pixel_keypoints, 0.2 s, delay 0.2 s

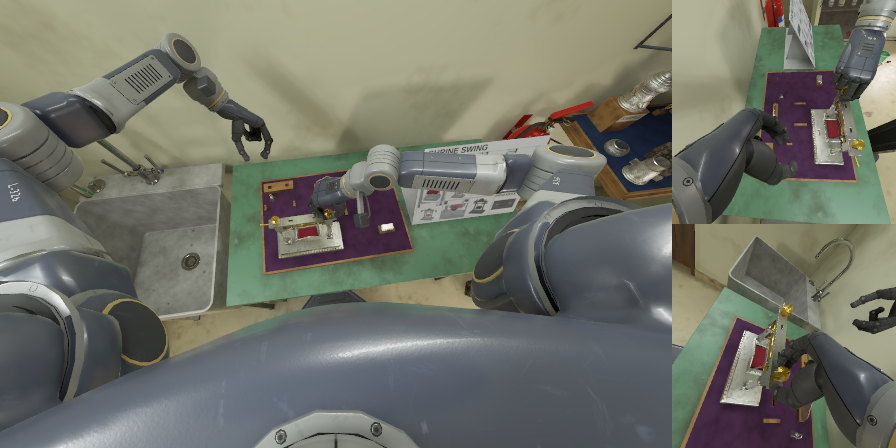R -21 -31 635, 1 38 93, -99 -12 6, 31, tips 15 24 124, 23 69 125, 6 70 125, -10 40 65, -21 39 60. L -220 -189 611, -2 81 59, -83 32 -46, 32, tips 15 -23 124, 23 -70 126, 7 -70 125, -10 -40 66, -22 -39 60. Base. Head -9 67. Camera 824, 0 -38 -92

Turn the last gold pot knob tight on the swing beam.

R490449499499475509483487490t500500500i501499500m500500500r500500500l501500500 L409322500407398497429393503t500501500i500500500m500500500r500500500l500500500 B500500500 E500500
